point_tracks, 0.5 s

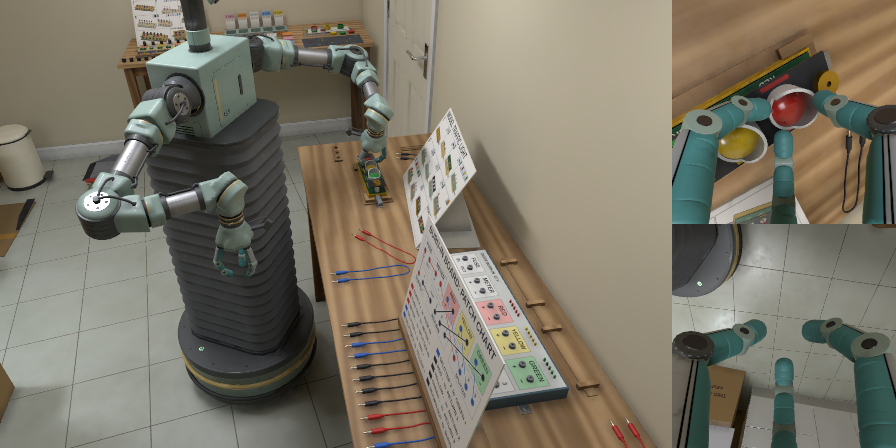R -252 117 1412, 2 82 57, -9 57 -81, 35, tips 0 -25 147, 22 13 147, -22 13 147. L 118 -233 1919, -8 48 87, -25 -86 45, 36, tips 0 35 147, 18 -11 146, -18 -11 146. Base. Camera 1016, -4 -81 -58
0: (232.7, 230.6, 1.343)
1: (241.0, 261.2, 1.435)
2: (236.0, 274.7, 1.390)
3: (0.000, -0.025, 0.147)
4: (0.022, 0.013, 0.147)
5: (-0.022, 0.013, 0.147)
10: (373.2, 136.3, 1.814)
11: (366.2, 151.0, 1.931)
12: (370.6, 163.6, 1.907)
13: (0.000, 0.035, 0.147)
14: (0.018, -0.011, 0.146)
15: (-0.018, -0.011, 0.146)
base: (0.000, 0.000, 0.000)

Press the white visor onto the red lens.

0: (232.7, 230.7, 1.343)
1: (241.0, 261.2, 1.434)
2: (236.0, 274.8, 1.390)
10: (370.3, 138.1, 1.817)
11: (366.9, 152.3, 1.935)
12: (369.0, 164.8, 1.910)
13: (0.000, 0.034, 0.147)
14: (0.018, -0.010, 0.146)
15: (-0.018, -0.011, 0.147)
